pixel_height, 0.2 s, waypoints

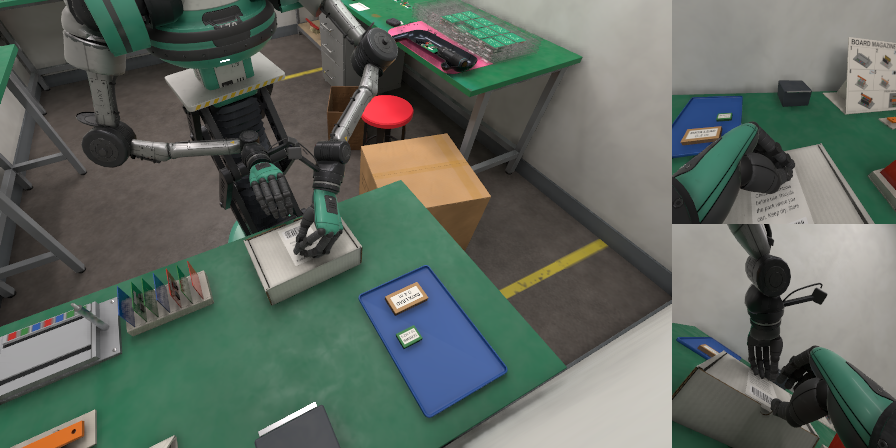R -135 587 526, 32 64 -69, 27 -77 -58, 22, tips 15 28 125, 21 65 125, 3 65 125, -13 66 122, -27 68 109. L -95 594 420, -59 74 -32, -47 1 88, 0, tips 13 -41 124, 22 -49 125, 4 -51 125, -12 -58 121, -27 -52 109. Base. Camera 692, -2 77 63, 100 3 0

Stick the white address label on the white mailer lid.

R276206114500499500504t500498500i500503500m501503500r500503500l500503500 L299248095500500500500t501496499i500498500m500501499r500499500l499500500 B500500500
